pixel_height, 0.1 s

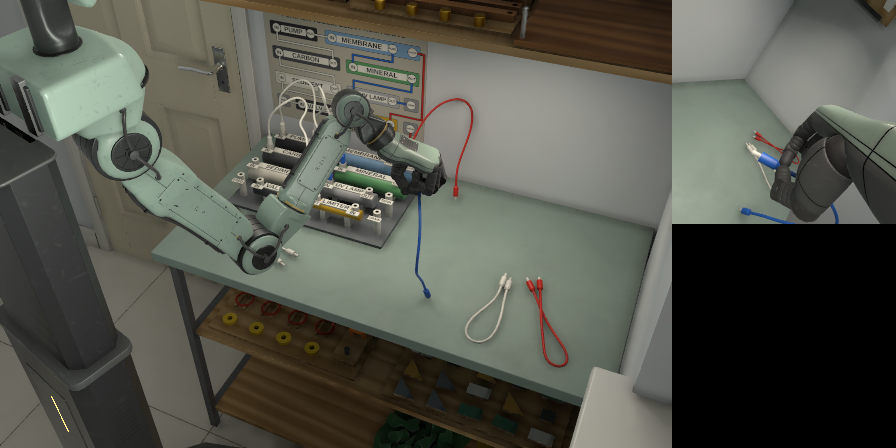R 145 990 1247, 11 99 -9, 98 -12 -16, 0, tips 24 45 130, 26 62 131, 8 54 75, -13 52 67. Base. Camera 1249, -3 65 76, 100 4 0

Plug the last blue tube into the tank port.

R419189267494483500500t501513492i502489493m500500500r500500501 B500500500
